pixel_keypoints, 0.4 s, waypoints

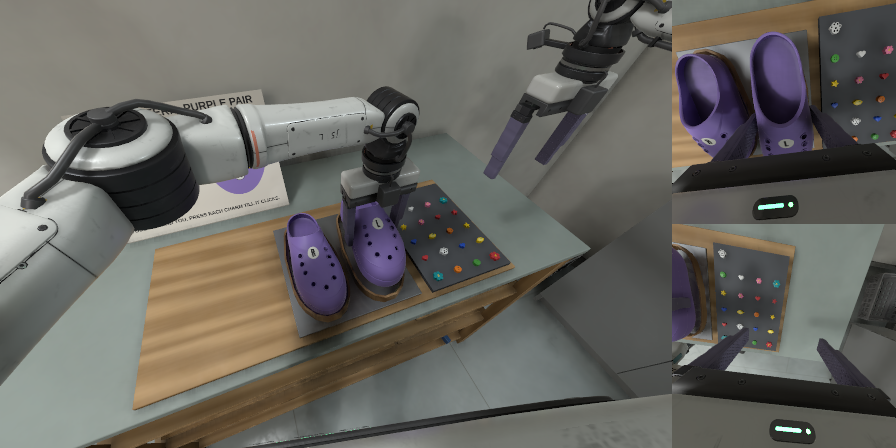R 376 -124 511, 0 66 75, 94 -26 23, 128. L 77 18 542, 0 65 76, 94 -26 22, 93. Base. Head -7 49. Camera 1333, 0 -65 -76

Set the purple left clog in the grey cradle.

R720320498 L540456520554507514512526519 B500500500 E500500
